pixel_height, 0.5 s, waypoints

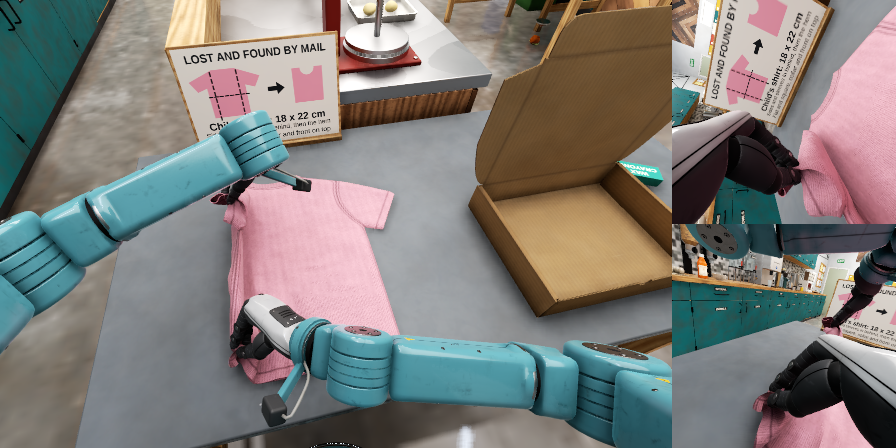R -143 503 165, -57 81 -11, -45 -20 87, 0, tips 15 36 125, 21 50 126, 3 47 124. L -194 448 423, -43 90 -8, 21 2 -98, 0, tips 15 -36 125, 22 -49 125, 5 -49 126. Base. Head 0 52. Camera 557, 0 79 62, 100 0 0

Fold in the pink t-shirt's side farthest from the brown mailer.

R252341048497500519500t506543476i496472484m502488492 L252195091497500513500t505457476i495528484m500514491 B500500500
